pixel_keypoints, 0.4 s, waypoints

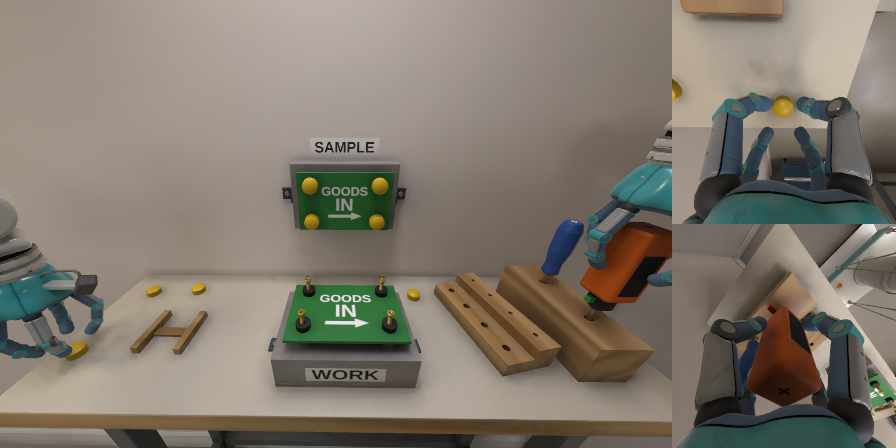R 390 49 301, -1 91 41, -100 -1 1, 53, tips 0 -33 124, 34 0 123, 0 34 123, -34 0 123. L -425 179 351, 0 90 43, 70 30 -64, 40, tips 0 27 123, 27 0 123, 0 -27 123, -27 0 123. Base. Head 0 25. Camera 348, 0 -91 -42

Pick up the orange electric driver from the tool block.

R839432513804562511762561510t500510500i492500500m500492500r506500500 L183577500228685505231652496t500500501i500500500m500501500r500500500 B500500500 E500500
